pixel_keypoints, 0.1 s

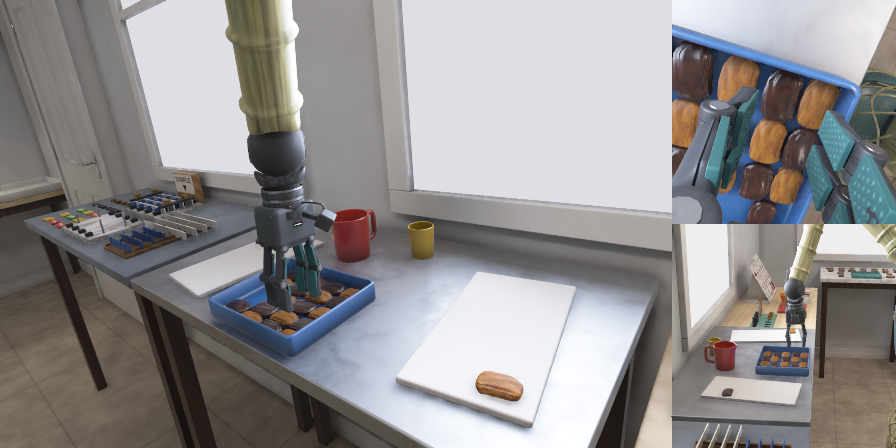R -68 108 687, 8 95 29, -68 27 -68, 50. Base. Camera 391, -12 -94 -32

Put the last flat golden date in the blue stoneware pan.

R473497451497595455465621452 B500500500
